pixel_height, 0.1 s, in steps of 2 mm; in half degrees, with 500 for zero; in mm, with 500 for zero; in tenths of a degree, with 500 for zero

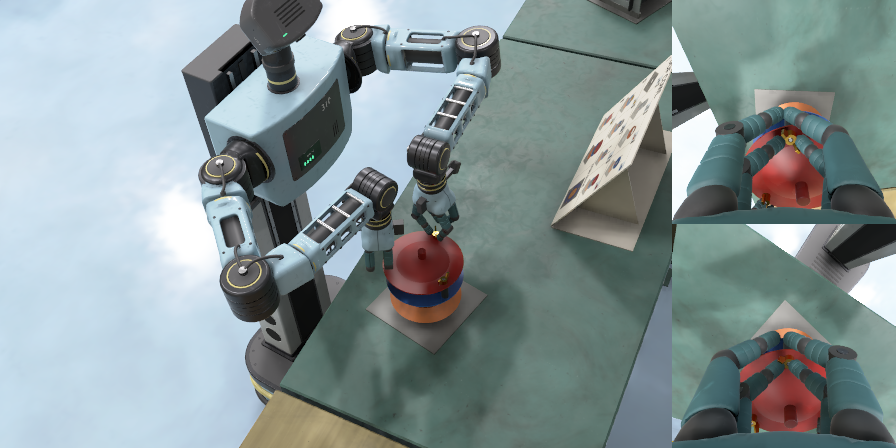R -78 1320 1063, -5 100 1, -2 -1 100, 2, tips 19 -11 130, 19 7 128, -19 13 130, -19 -7 130. L 50 1324 1154, 4 100 3, 76 -1 -65, 0, tips 18 6 130, 19 -7 130, -19 -6 130, -19 21 132. Base. Camera 2292, -9 74 66, 99 13 0

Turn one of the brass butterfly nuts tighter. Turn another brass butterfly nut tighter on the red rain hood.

R380264484499491500498t500512494i500484490m500477489r500518489 L436225483500500501500t500498499i500504498m500501499r500490497 B500500500
